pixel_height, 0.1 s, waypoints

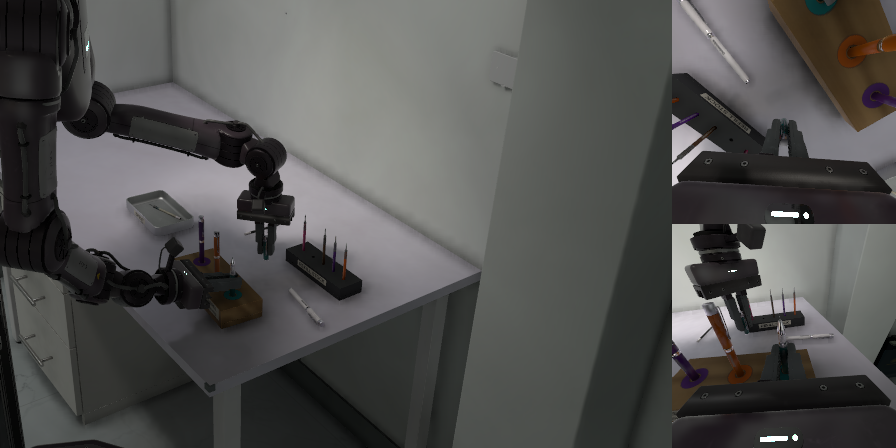R -145 923 1420, 82 21 53, 54 0 -84, 9. L -91 931 1564, 2 100 1, -98 2 19, 11. Base. Camera 998, 3 48 87, 100 -6 0

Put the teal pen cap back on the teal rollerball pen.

R232279075500500500491 L252229144501493500490 B500500500
